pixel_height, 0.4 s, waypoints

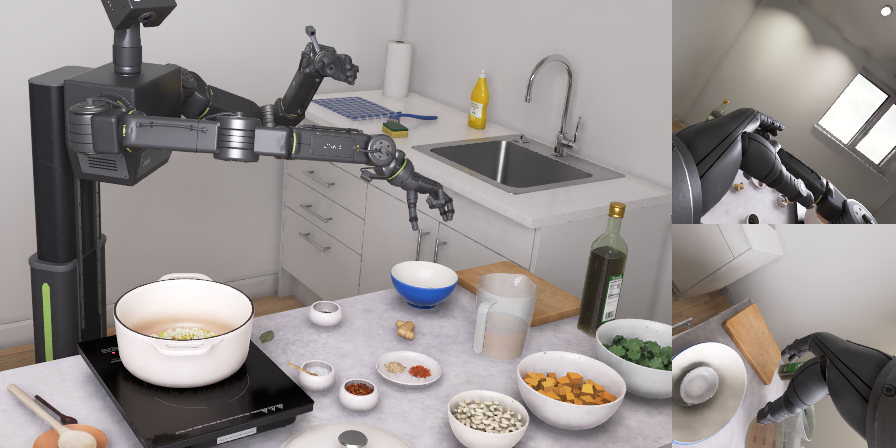R 252 686 1845, 32 89 -33, 84 -11 53, 74, tips 13 -4 105, 20 83 106, 5 83 105, -8 34 55, -18 33 50. L 10 411 2037, -36 9 -93, -92 17 37, 81, tips 13 10 103, 18 -89 104, 3 -89 105, -11 -90 102, -24 -88 86. Camera 881, 2 36 93, 100 -7 0

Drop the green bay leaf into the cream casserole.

R430220195500500500486t500494499i493506498m499455466l500500499 L327068471500500500500
